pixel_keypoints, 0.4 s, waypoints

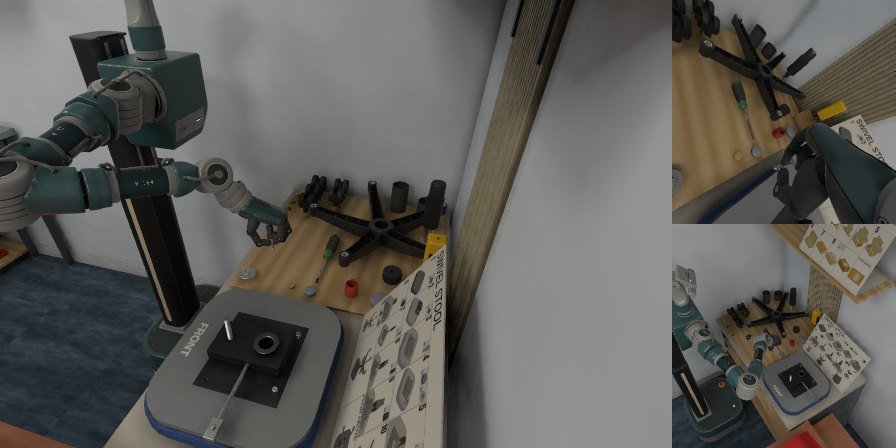R -147 53 863, 6 90 43, 94 -19 27, 0, tips 17 36 106, 19 55 108, 6 44 64, -10 41 58, -22 40 53. Base. Camera 1429, 2 -82 -57

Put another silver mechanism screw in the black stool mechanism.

R418500390418577398430575396t500503499i500497498m500500500r500499500l500500500 B500500500
